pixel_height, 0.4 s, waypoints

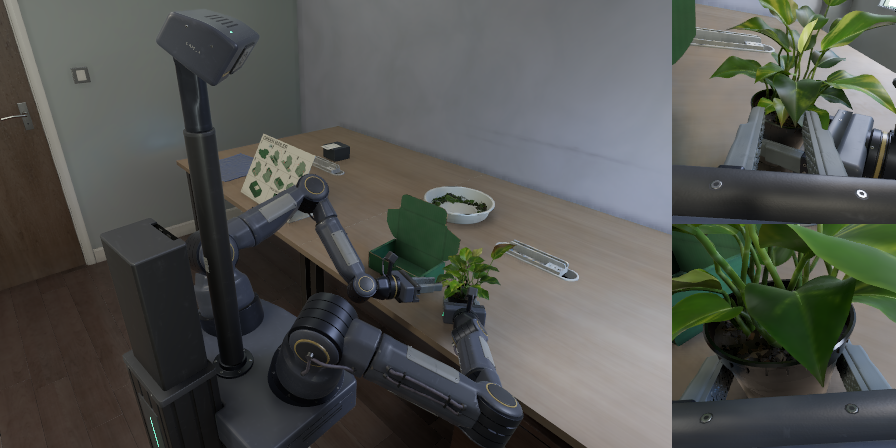R 371 811 1054, 16 24 96, 99 0 -17, 74. L 280 732 1027, 95 14 28, 30 -13 -94, 31. Base. Camera 848, 0 46 89, 100 0 0

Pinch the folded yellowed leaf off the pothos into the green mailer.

R458300033499499501496 L444283108500500500500 B500500500
